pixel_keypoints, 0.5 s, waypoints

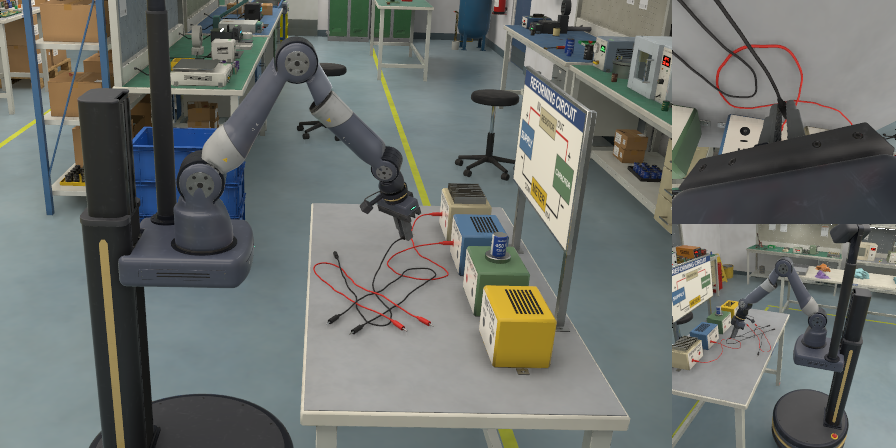R 183 26 2039, 26 78 57, -66 -29 70, 10. Base. Camera 853, 3 -93 -37

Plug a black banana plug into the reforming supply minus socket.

R572467502587526496584522494
